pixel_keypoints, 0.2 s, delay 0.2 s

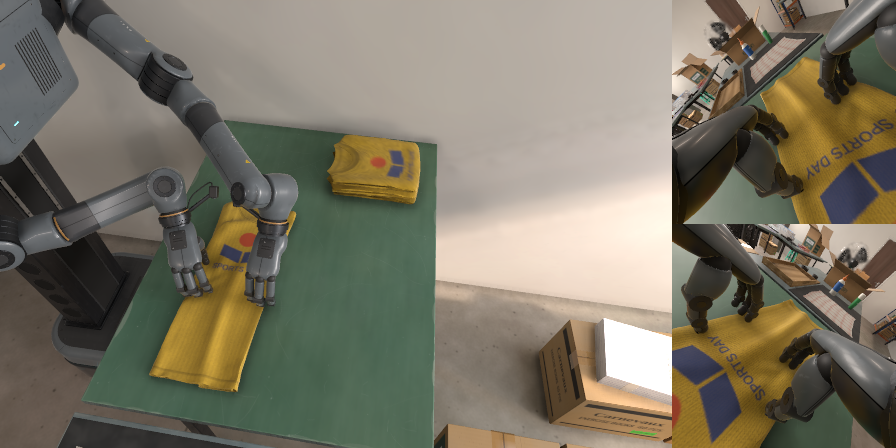R -297 115 977, 11 62 78, 16 76 -62, 61, tips 16 8 123, 27 85 125, 6 85 124, -16 85 121. L -163 133 962, -3 64 77, 18 -75 63, 61, tips 17 -8 124, 27 -85 124, 6 -85 124, -16 -85 121. Base. Camera 858, 2 -63 -78

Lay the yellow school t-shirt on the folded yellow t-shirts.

R349529502369551503368600499t500500500i500500500m500500501r500501499 L421541502431567499421610504t500499500i500500500m500500500r500501500
